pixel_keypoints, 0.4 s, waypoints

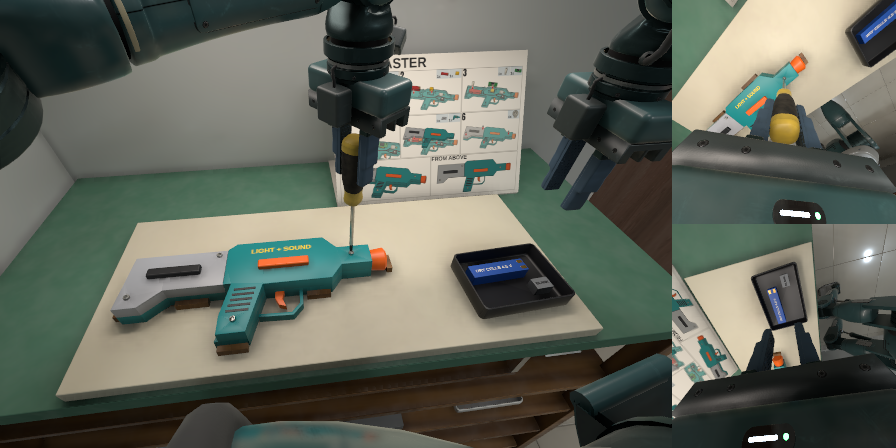R 279 -42 395, 0 73 68, 13 68 -72, 30. L 23 -71 417, 0 73 69, 69 49 -52, 29. Base. Head -19 43. Camera 461, 0 -73 -68

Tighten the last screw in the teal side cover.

R785301499713430500739467501 L523272497526417530510419463 B499500500
